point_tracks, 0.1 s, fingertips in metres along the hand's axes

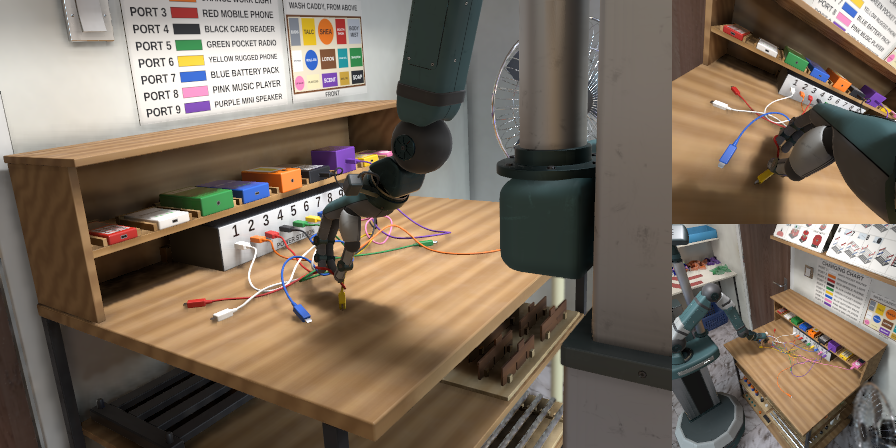R -3 65 873, -19 96 21, -50 -28 82, 20, tips 15 30 124, 24 65 126, 7 64 125. Base. Camera 1117, -8 -96 -25
0: (349.2, 187.9, 0.848)
1: (339.9, 272.2, 0.856)
2: (326.3, 263.0, 0.889)
3 thumb: (0.015, 0.030, 0.124)
4 index: (0.024, 0.065, 0.126)
5 middle: (0.007, 0.064, 0.125)
base: (0.000, 0.000, 0.000)

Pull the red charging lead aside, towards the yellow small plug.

0: (338.7, 174.6, 0.851)
1: (342.9, 257.5, 0.871)
2: (326.9, 250.7, 0.897)
3 thumb: (0.015, 0.033, 0.123)
4 index: (0.024, 0.063, 0.125)
5 middle: (0.007, 0.062, 0.124)
